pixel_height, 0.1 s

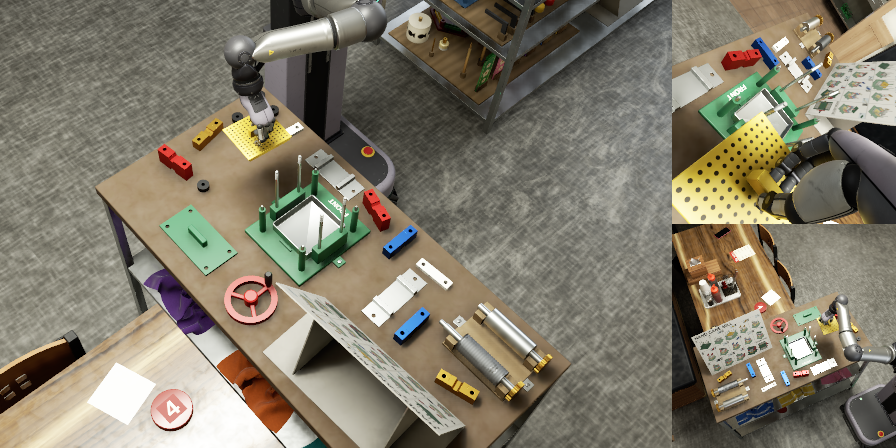R -92 1417 1170, -20 97 15, 60 24 -76, 7, tips 13 27 106, 18 47 102, 4 47 100, -10 68 102. Base. Camera 1646, 5 84 54, 100 -6 0

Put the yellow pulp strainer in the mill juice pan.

R275137255501496501493t501515495i500494498m500495497r500500500 B500500500
